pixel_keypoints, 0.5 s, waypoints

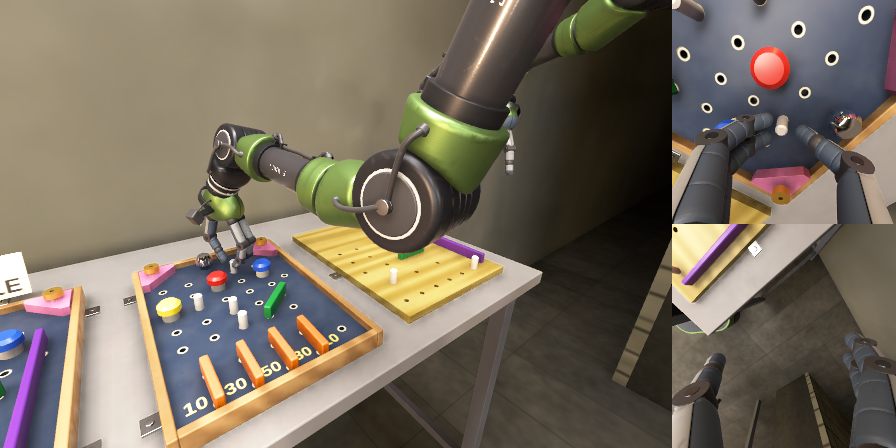R 420 -161 835, 0 93 36, -5 -36 93, 126, tips 0 -75 146, 12 74 147, -12 74 147. L -218 69 651, 4 94 35, -91 -11 40, 24, tips 0 21 146, 12 -20 146, -12 -20 147. Base. Camera 336, 0 -93 -36

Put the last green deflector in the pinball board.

R664338499671416499642402499 L423437502421519506439525496t500500500i500499500m500500500 B500500500
